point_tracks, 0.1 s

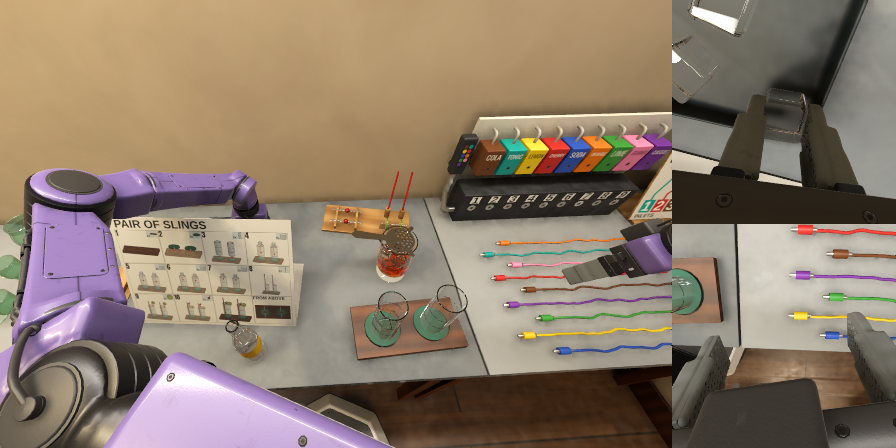R 472 81 473, -7 41 91, 97 -20 16, 94. L -253 37 848, 0 63 78, 99 -11 9, 29. Base. Head 20 51. Camera 1536, 0 -63 -78
0: (679.9, 245.4, 0.364)
1: (570.0, 274.9, 0.464)
2: (620.6, 260.5, 0.482)
10: (247.5, 209.6, 0.755)
11: (264.8, 233.5, 0.850)
12: (249.3, 235.3, 0.846)
base: (0.000, 0.000, 0.000)
head: (0.348, 0.889)

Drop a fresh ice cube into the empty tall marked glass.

0: (679.8, 245.3, 0.364)
1: (570.0, 274.9, 0.464)
2: (620.5, 260.5, 0.482)
10: (246.6, 205.5, 0.741)
11: (262.8, 230.5, 0.836)
12: (250.1, 231.8, 0.833)
head: (0.346, 0.889)
